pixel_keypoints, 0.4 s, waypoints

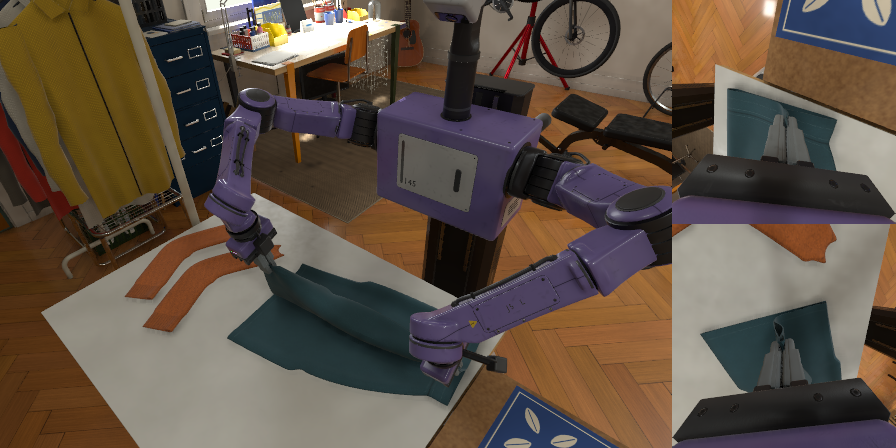R -155 93 945, 22 64 73, 56 -70 45, 7. L 226 274 808, 35 49 80, -50 82 -28, 6. Base. Camera 1567, -5 -80 -60

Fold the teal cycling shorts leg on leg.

R401545496420594500426584497 L602702497609731499616708499
